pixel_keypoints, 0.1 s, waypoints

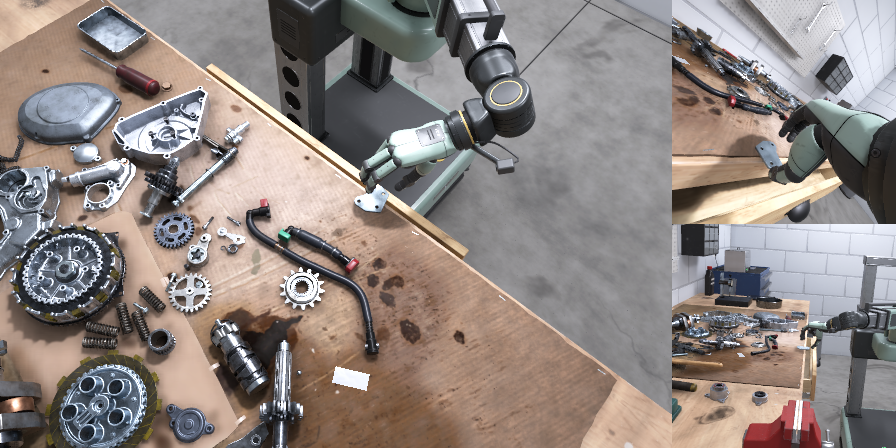R 86 -69 832, -45 49 74, -86 -2 -51, 50, tips 15 14 125, 24 79 125, 6 79 126, -10 40 66. Camera 1535, 3 -47 -88

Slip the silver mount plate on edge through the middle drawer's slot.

R612375549567439522547431506t500500500i500499500m500499500r500501499
